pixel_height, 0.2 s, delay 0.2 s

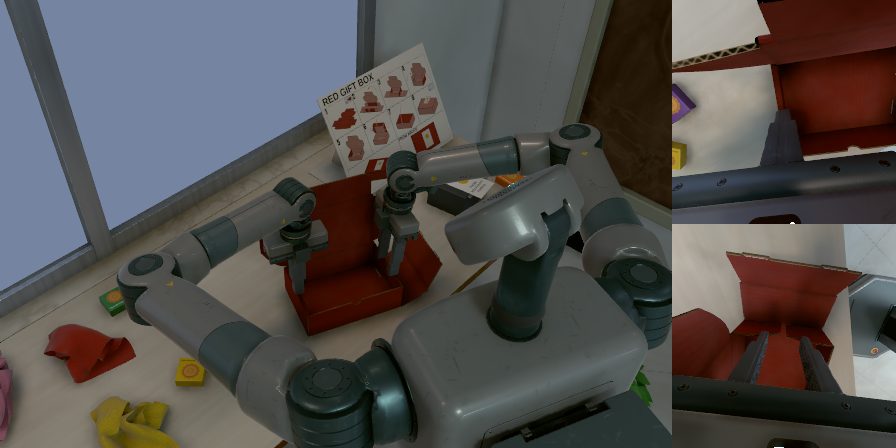R 119 1153 1108, -8 100 -4, 37 0 -93, 48. L -85 1148 1025, 0 100 0, 93 0 38, 0. Base. Camera 1233, 0 68 73, 100 0 0

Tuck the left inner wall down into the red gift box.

R390253102500496500487 L297289075500500500500 B500500500
